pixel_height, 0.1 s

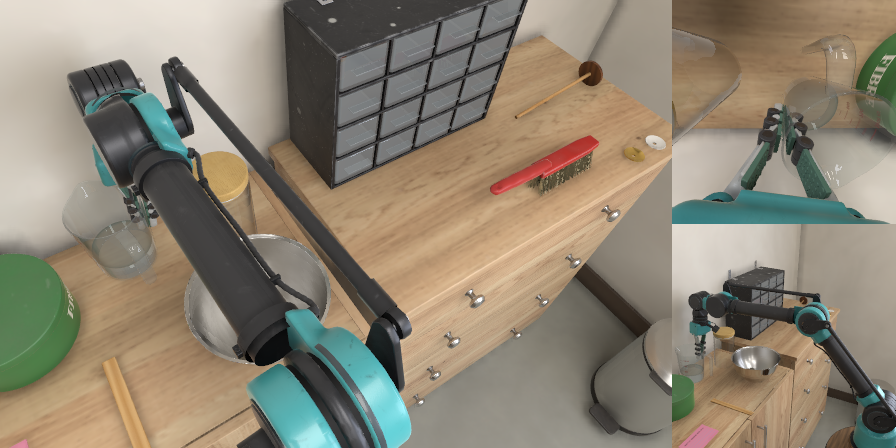R -299 688 512, -7 100 -3, -92 -8 -39, 5. Camera 785, 3 81 59, 100 -4 0

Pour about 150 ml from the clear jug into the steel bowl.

R142209121500503500495
